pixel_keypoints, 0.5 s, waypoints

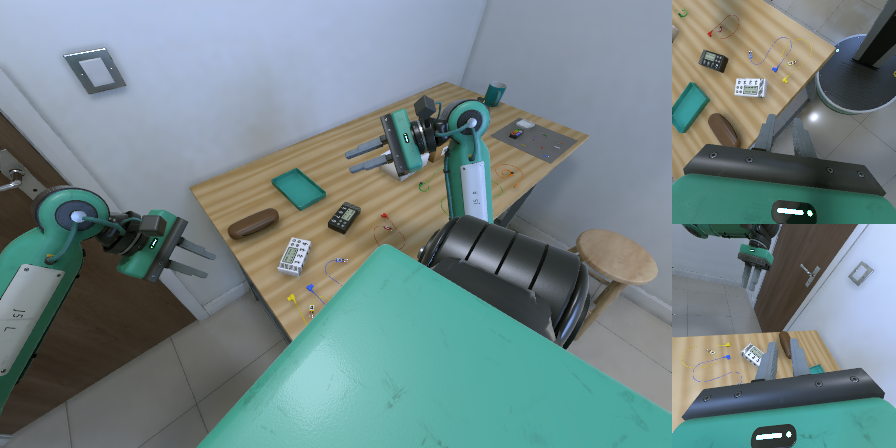R 36 -124 543, -92 29 27, -27 -96 8, 19. L -254 78 524, 51 45 74, -29 89 -35, 26. Camera 642, 0 -66 -75

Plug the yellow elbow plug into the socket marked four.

R562433574521497569510478544 L406537697421593670437572665
